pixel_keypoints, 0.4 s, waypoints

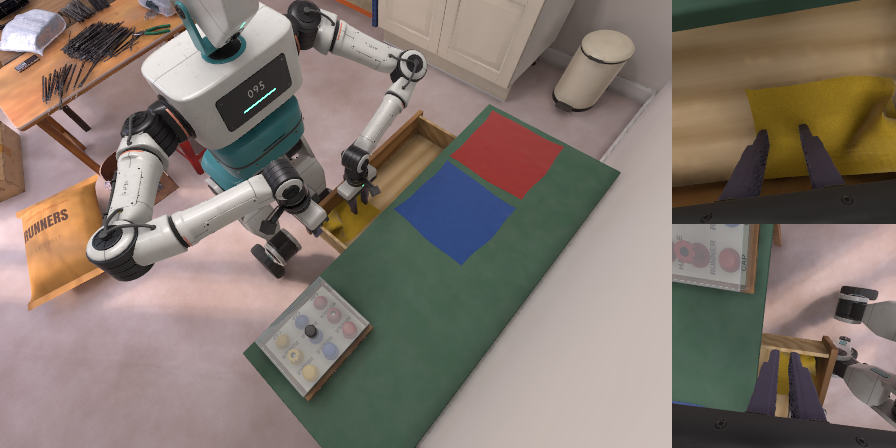R -55 13 877, 17 37 91, -72 -59 37, 13. L 80 -63 1176, 11 44 89, -69 67 -25, 40. Base. Camera 1702, -10 -45 -89

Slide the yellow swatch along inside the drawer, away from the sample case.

R465478500483513498472500502 L520444502517479503527465501 B500500500
